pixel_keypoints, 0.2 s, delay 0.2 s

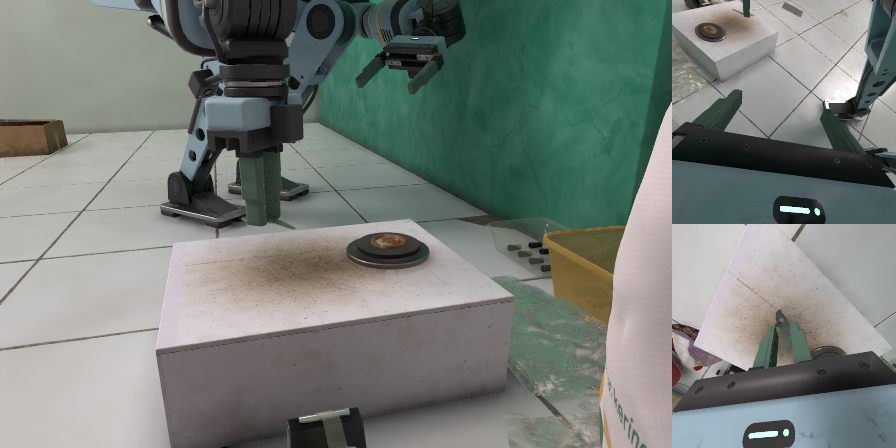R -79 -14 528, 1 95 30, 40 -28 87, 19. L 93 -257 883, -61 69 -39, -72 -27 64, 110. Camera 310, -2 -95 -31

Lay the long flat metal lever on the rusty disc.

R515315518509486525520476509 L584235500
